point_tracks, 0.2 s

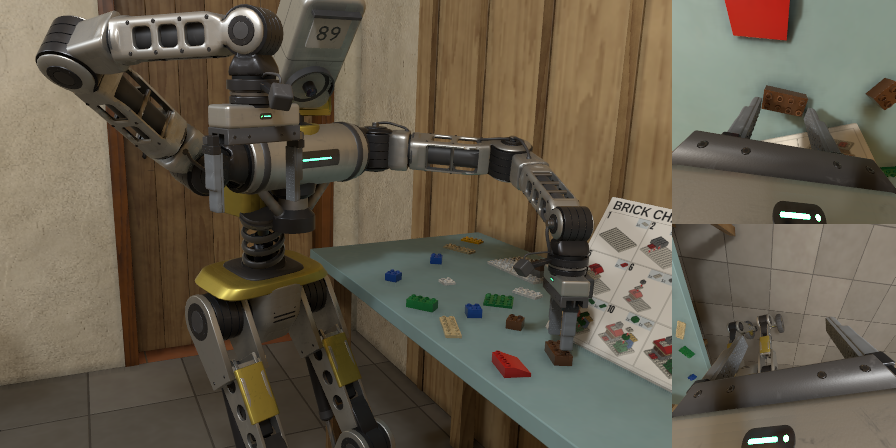R -105 -36 816, -1 97 23, -74 15 -65, 110. L 408 203 1125, -1 97 22, 5 -22 97, 61. Base. Camera 497, 1 -97 -23
0: (253.7, 103.6, 0.789)
1: (294.6, 190.5, 0.859)
2: (212.8, 202.3, 0.774)
10: (565.5, 271.2, 1.099)
11: (552.9, 325.8, 1.165)
12: (566.4, 343.5, 1.086)
base: (0.000, 0.000, 0.000)

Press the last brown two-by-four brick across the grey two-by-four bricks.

0: (253.7, 103.5, 0.789)
1: (294.6, 190.4, 0.859)
2: (212.8, 202.3, 0.774)
10: (564.6, 277.4, 1.102)
11: (551.9, 331.4, 1.168)
12: (565.6, 349.6, 1.089)
